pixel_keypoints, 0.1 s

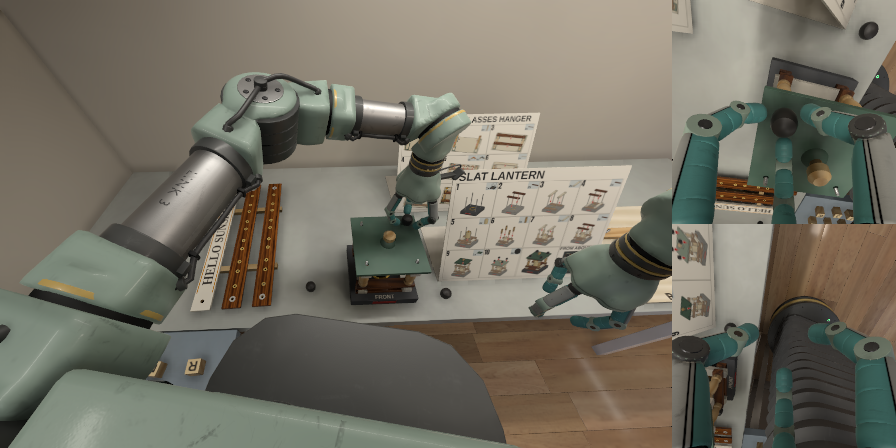R 388 143 434, 0 64 77, -26 74 -62, 53, tips 0 -35 147, 30 17 147, -30 17 147. L 170 -14 590, 0 64 77, 72 53 -44, 36, tips 0 26 146, 24 -13 146, -22 -13 147. Base. Head 8 50. Camera 1426, 0 -63 -77

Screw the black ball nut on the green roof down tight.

R776570500712590503724653496t500500500i500500500m500500500 L582432500580491518559489483t500501500i499500500m500500500 B500500500
